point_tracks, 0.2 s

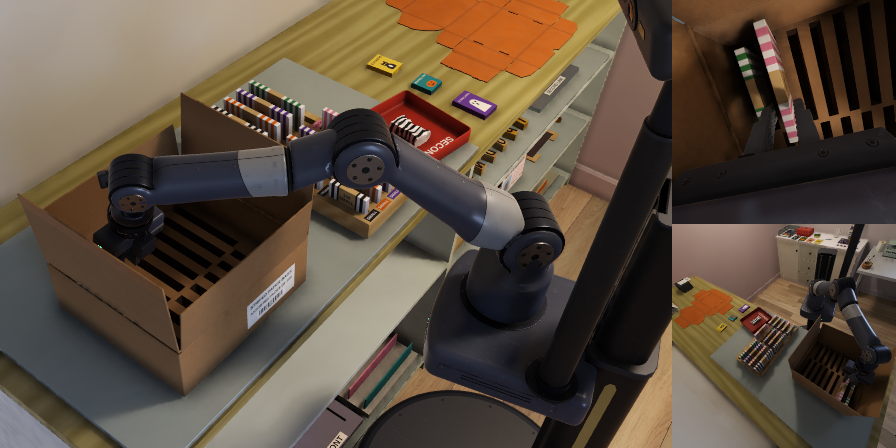R -356 67 1298, -27 57 78, 59 -55 60, 25. Base. Camera 1121, 6 -71 -70
0: (128.7, 222.1, 1.205)
1: (114.6, 270.1, 1.285)
2: (134.6, 254.8, 1.312)
base: (0.000, 0.000, 0.000)

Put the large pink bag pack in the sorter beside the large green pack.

0: (129.4, 225.3, 1.211)
1: (115.4, 273.0, 1.291)
2: (135.3, 257.6, 1.318)
